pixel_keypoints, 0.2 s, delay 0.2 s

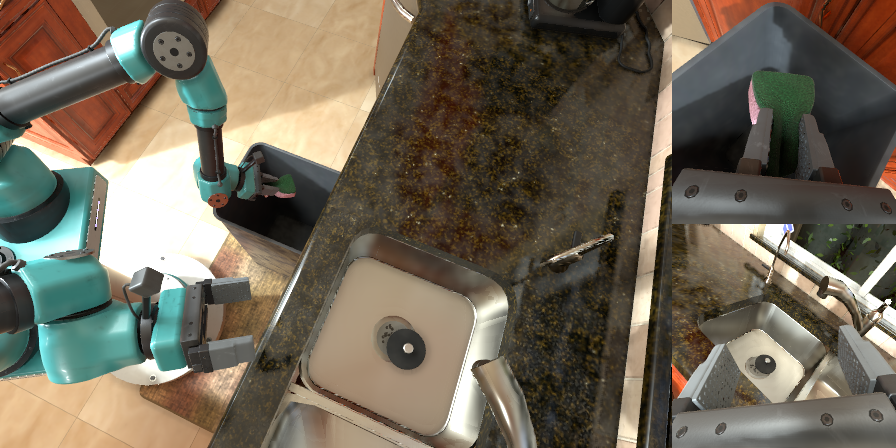R -124 124 492, 97 -10 22, 23 56 -80, 94. L -193 -114 1111, 77 12 62, 16 92 -37, 24. Camera 1634, 2 -37 -93

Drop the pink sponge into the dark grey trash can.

L398431500437466489434420510
